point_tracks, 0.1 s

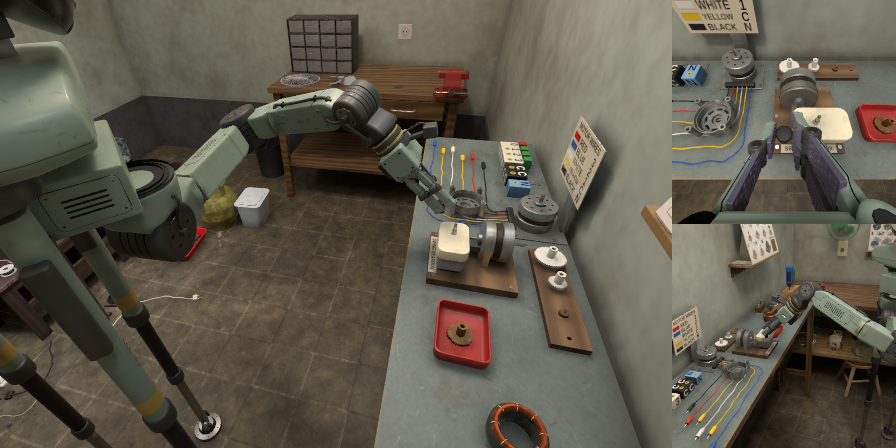R 210 -52 703, 70 65 28, -27 60 -75, 18. Base. Camera 524, -4 -79 -62
0: (400.8, 154.5, 0.670)
1: (440.4, 191.8, 0.718)
2: (439.6, 202.4, 0.689)
base: (0.000, 0.000, 0.000)

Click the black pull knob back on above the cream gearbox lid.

0: (410.2, 151.1, 0.626)
1: (451.8, 193.7, 0.666)
2: (451.5, 199.6, 0.651)
